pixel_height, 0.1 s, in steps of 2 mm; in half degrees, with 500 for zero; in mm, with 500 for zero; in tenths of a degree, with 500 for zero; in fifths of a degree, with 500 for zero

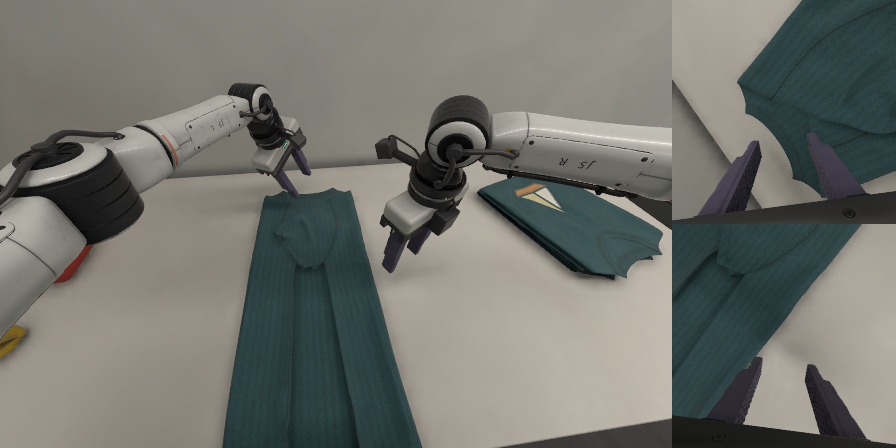R 123 393 309, -4 99 11, 80 -4 60, 56. L -96 420 576, 22 92 33, -40 40 -82, 61. Base. Head 0 45. Camera 1305, 0 71 71, 100 0 0

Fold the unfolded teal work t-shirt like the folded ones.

R397240454507499506498 L298180443497485488498 B500500500 E500500
